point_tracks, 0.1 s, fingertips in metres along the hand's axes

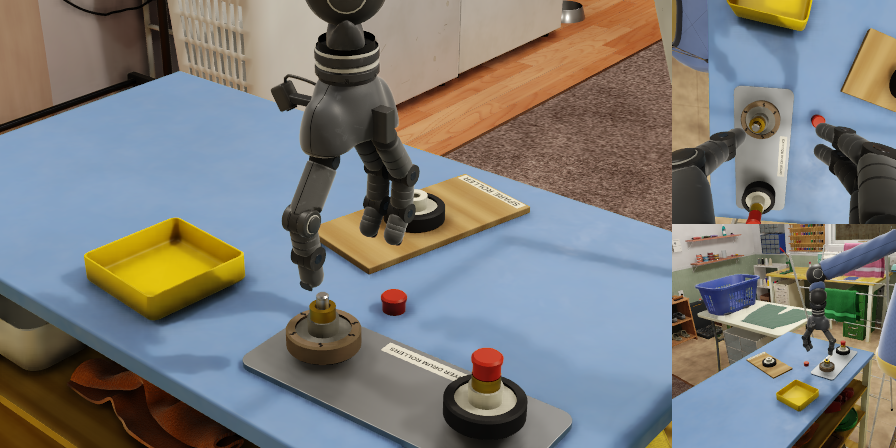R 15 18 1116, 2 88 47, 62 -38 68, 91, tips 0 -62 177, 15 51 178, -15 52 178. Base. Camera 654, -2 -88 -47
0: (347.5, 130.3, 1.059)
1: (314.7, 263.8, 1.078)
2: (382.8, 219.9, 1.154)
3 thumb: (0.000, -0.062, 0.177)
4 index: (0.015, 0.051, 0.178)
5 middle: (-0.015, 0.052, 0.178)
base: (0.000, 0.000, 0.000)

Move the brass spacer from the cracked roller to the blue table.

0: (336.6, 136.7, 1.048)
1: (309.3, 267.5, 1.073)
2: (367.3, 230.3, 1.136)
3 thumb: (0.000, -0.053, 0.177)
4 index: (0.015, 0.039, 0.166)
5 middle: (-0.015, 0.040, 0.169)
